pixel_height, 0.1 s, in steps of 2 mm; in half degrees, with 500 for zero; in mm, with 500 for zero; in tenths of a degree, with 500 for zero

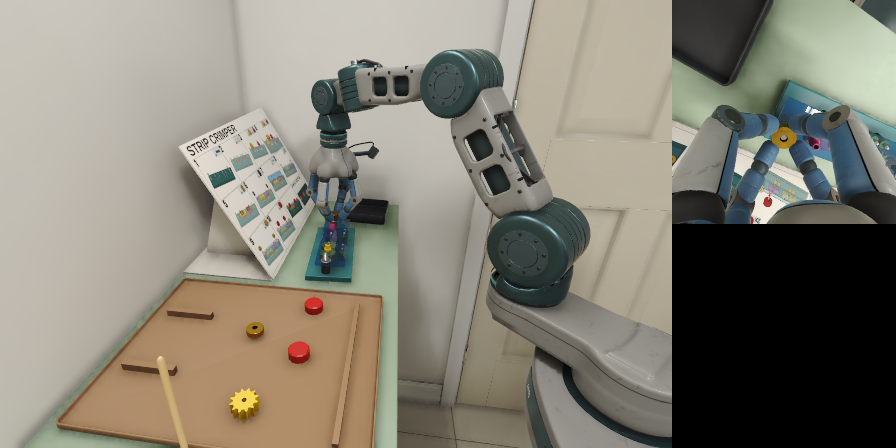R -6 368 824, 0 100 0, -43 0 -90, 24, tips 0 -21 156, 21 0 157, 0 22 157, -22 0 156. Base. Camera 1232, 0 44 90, 100 0 0

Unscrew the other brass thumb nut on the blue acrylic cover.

R333211432500543500505t500498500i502500500m500502500r498500500 B500500500
